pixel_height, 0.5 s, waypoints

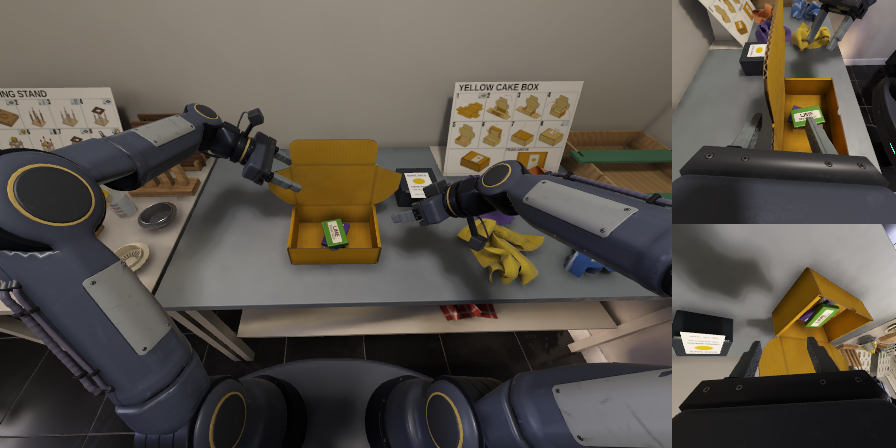R 169 436 400, -47 75 46, -79 -12 -60, 65. L -96 397 484, 79 61 7, 0 12 -99, 62. Base. Head 0 50. Camera 592, 0 77 64, 100 0 0

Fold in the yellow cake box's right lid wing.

R423195173520463518497 L297176194501500500491 B500500500
